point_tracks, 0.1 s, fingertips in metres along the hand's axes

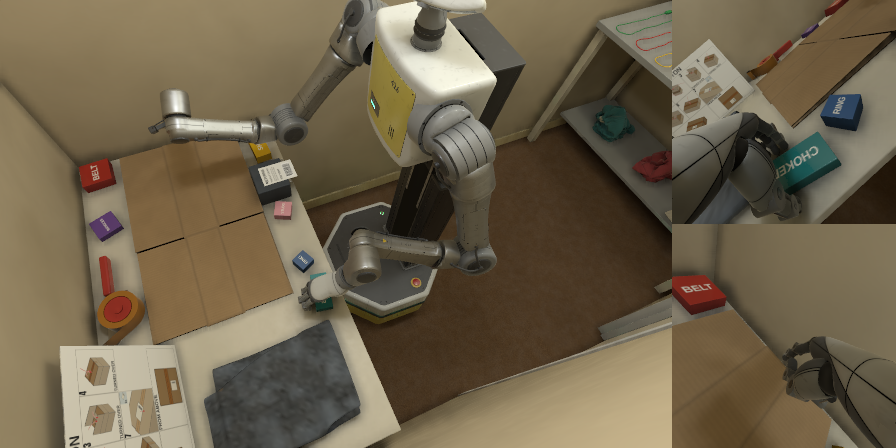R -512 -272 1276, 6 58 81, -60 -63 49, 0, tips 27 85 102, 31 119 131, 6 43 71, -11 41 63. L -42 212 1124, -2 49 87, 97 -20 14, 70, tips 12 -8 134, 25 -93 136, 6 -94 136, -11 -94 131. Base. Camera 1886, 2 -49 -87
0: (166.9, 112.5, 1.178)
1: (183.3, 143.3, 1.271)
2: (180.8, 140.2, 1.281)
3 thumb: (0.027, 0.085, 0.102)
4 index: (0.031, 0.119, 0.131)
5 middle: (0.006, 0.043, 0.071)
6 ring: (-0.011, 0.041, 0.063)
10: (320.5, 280.1, 1.020)
11: (335.6, 291.3, 1.130)
12: (306.0, 298.3, 1.118)
13 thumb: (0.012, -0.008, 0.134)
14 index: (0.025, -0.093, 0.136)
15 middle: (0.006, -0.094, 0.136)
16 ring: (-0.011, -0.094, 0.131)
base: (0.000, 0.000, 0.000)

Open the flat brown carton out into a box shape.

0: (166.9, 112.5, 1.178)
1: (183.2, 143.3, 1.271)
2: (180.8, 140.2, 1.281)
3 thumb: (0.027, 0.085, 0.103)
4 index: (0.031, 0.118, 0.131)
5 middle: (0.006, 0.043, 0.069)
10: (320.1, 277.4, 1.001)
11: (335.5, 289.1, 1.112)
12: (305.5, 296.1, 1.099)
13 thumb: (0.012, -0.007, 0.133)
